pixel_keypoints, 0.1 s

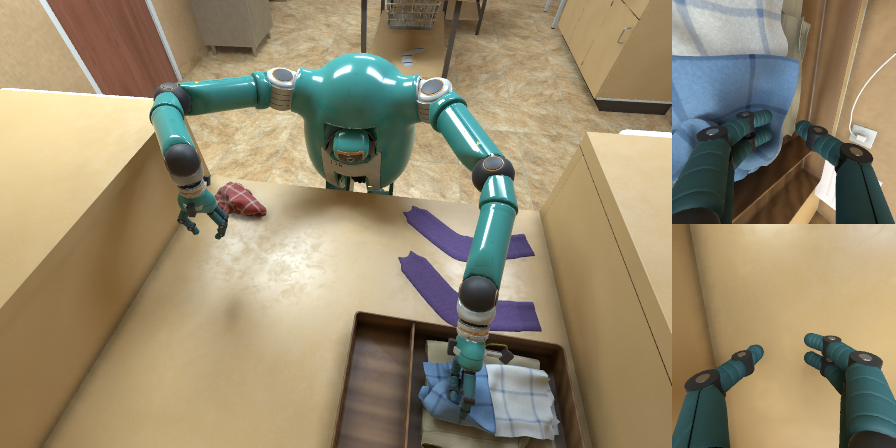R -345 18 934, -5 67 74, 100 6 1, 45, tips 0 -32 146, 12 30 147, -12 30 147. L 258 371 719, -11 99 10, -19 7 -98, 26, tips 0 22 146, 12 -21 147, -12 -21 147. Base. Camera 878, -5 -64 -77

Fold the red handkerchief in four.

R360460500357507500384510500t500500500m500499500 L632685498626781489621758500t500504500i500496500m500495500
